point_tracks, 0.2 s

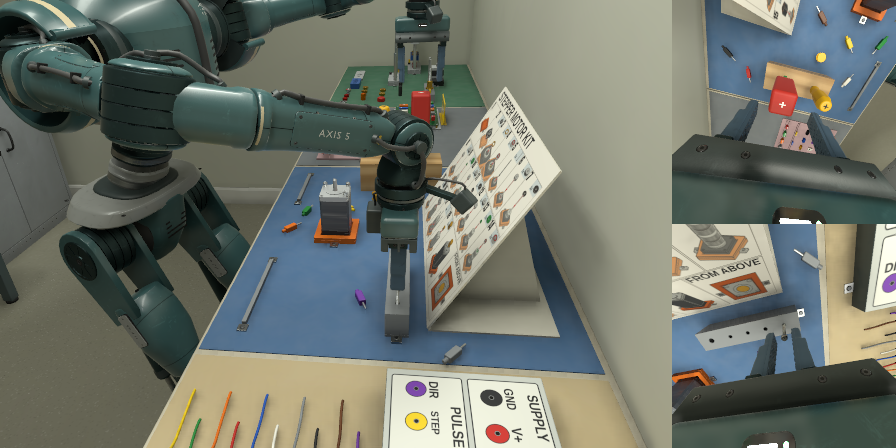R 90 75 728, 3 88 48, -13 48 -87, 22. L 186 -326 1095, 5 88 48, -99 0 11, 70. Base. Camera 516, -5 -87 -48
0: (399.5, 200.5, 0.671)
1: (397.3, 266.6, 0.747)
2: (396.7, 282.8, 0.710)
10: (421.2, 15.8, 1.037)
11: (398.9, 75.3, 1.100)
12: (440.5, 73.9, 1.090)
base: (0.000, 0.000, 0.000)

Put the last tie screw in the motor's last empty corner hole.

0: (399.5, 200.5, 0.671)
1: (397.1, 270.7, 0.737)
2: (396.8, 278.4, 0.719)
